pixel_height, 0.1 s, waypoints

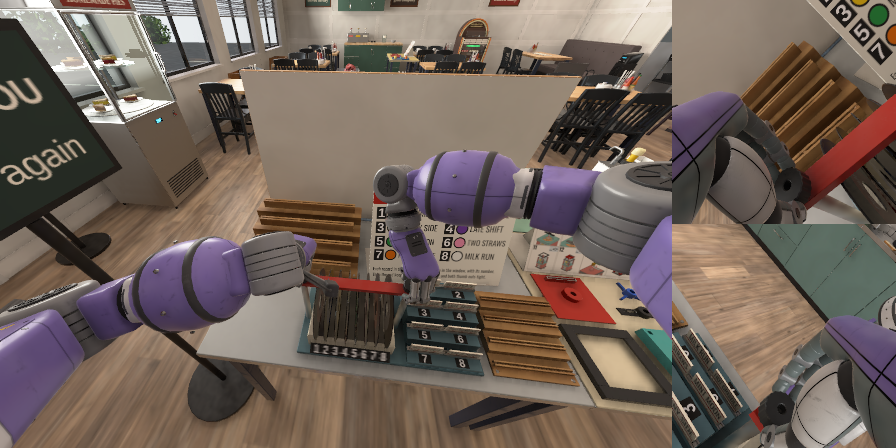R 163 421 268, 0 100 0, 33 0 -94, 28, tips 15 24 125, 21 67 126, 4 68 125, -13 65 122. L -76 420 297, -15 99 8, -18 6 -98, 25, tips 15 -25 124, 21 -66 125, 4 -64 124, -12 -61 121. Base. Head 6 42. Camera 638, 0 67 74, 100 0 0

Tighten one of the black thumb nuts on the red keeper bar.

R411284217500500500483t501513497i499493498m500499500r500498500 L301272218500500500485t503488497i500510497m499503499 B500500501 E500500
